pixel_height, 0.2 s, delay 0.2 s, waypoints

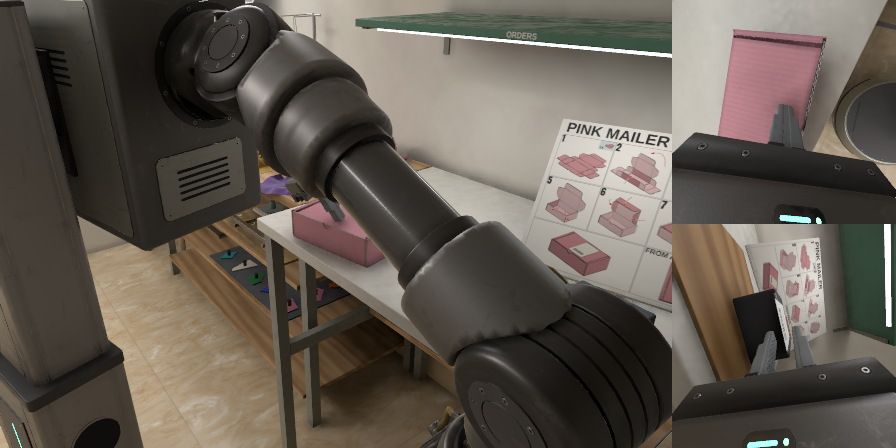R 300 443 576, 60 0 80, 0 -100 0, 24. L -4 447 1000, 49 87 -3, -64 34 -69, 0. Base. Camera 526, -1 42 91, 100 2 0

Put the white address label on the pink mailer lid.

R566329081500499501500 L337214078500499500500 B500500500
